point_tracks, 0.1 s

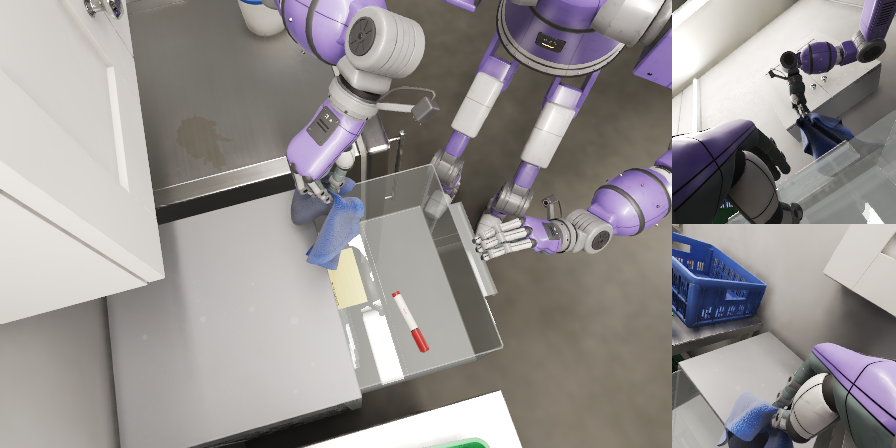R -13 -44 695, 5 49 87, -82 52 -24, 0, tips 15 37 124, 21 50 125, 4 47 125, -12 47 122. L 266 40 899, -91 35 21, 31 28 91, 36, tips 15 -22 124, 20 -72 125, 4 -72 125, -12 -71 122. Camera 865, -5 -36 -93
0: (319.4, 137.2, 0.590)
1: (331.9, 187.9, 0.697)
2: (320.2, 195.0, 0.693)
3: (0.015, 0.037, 0.124)
4: (0.021, 0.050, 0.125)
5: (0.004, 0.047, 0.125)
6: (-0.012, 0.047, 0.122)
10: (547.1, 221.7, 0.874)
11: (481.7, 248.2, 0.924)
12: (480.4, 241.0, 0.873)
13: (0.015, -0.022, 0.124)
14: (0.020, -0.072, 0.125)
15: (0.004, -0.072, 0.125)
16: (-0.012, -0.071, 0.122)

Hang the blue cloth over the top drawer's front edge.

0: (355.7, 153.9, 0.590)
1: (366.1, 203.2, 0.696)
2: (355.0, 211.0, 0.691)
3: (0.025, 0.089, 0.085)
4: (0.017, 0.016, 0.103)
5: (0.006, 0.030, 0.114)
10: (562.8, 226.3, 0.867)
11: (496.0, 251.9, 0.921)
12: (494.6, 244.5, 0.870)
13: (0.015, -0.020, 0.124)
14: (0.021, -0.073, 0.125)
15: (0.004, -0.073, 0.125)
16: (-0.012, -0.073, 0.122)
